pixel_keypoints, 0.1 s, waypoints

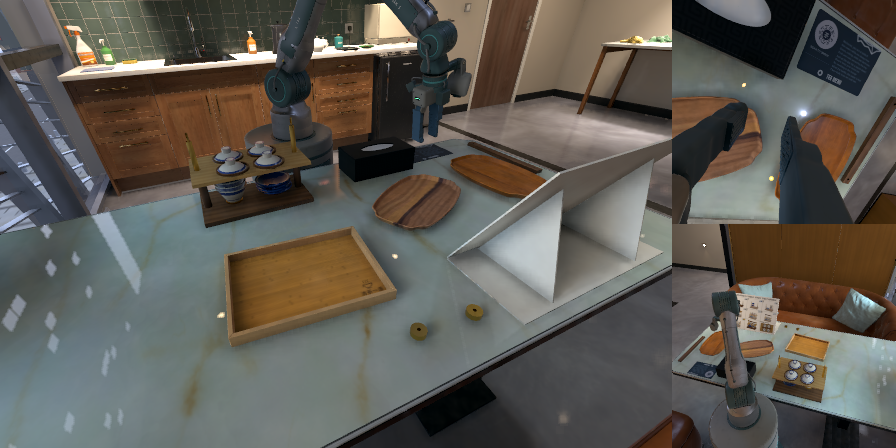R 290 -278 935, 16 71 68, 84 -46 29, 44. Base. Camera 1187, -3 -83 -56

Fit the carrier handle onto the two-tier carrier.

R624310567613371562628360560 B500499500
